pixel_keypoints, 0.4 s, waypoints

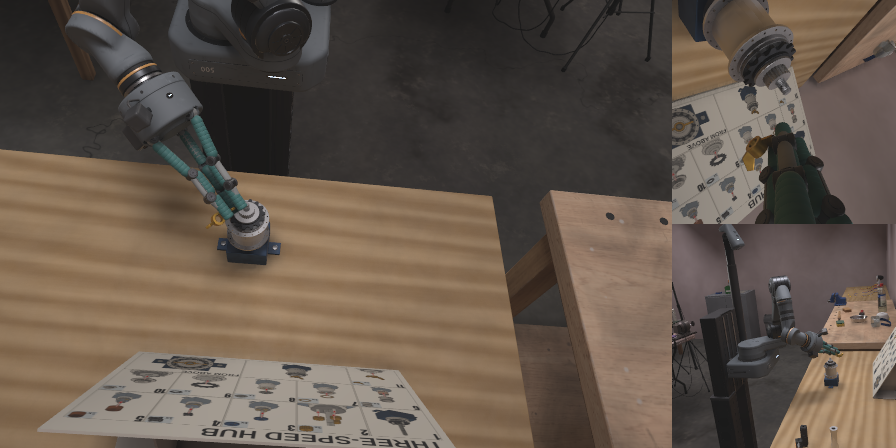R -154 -26 711, 56 81 18, 65 -56 52, 12. Base. Camera 795, 12 -51 -85

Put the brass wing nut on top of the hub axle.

R358361548402454505416439502 B500500500
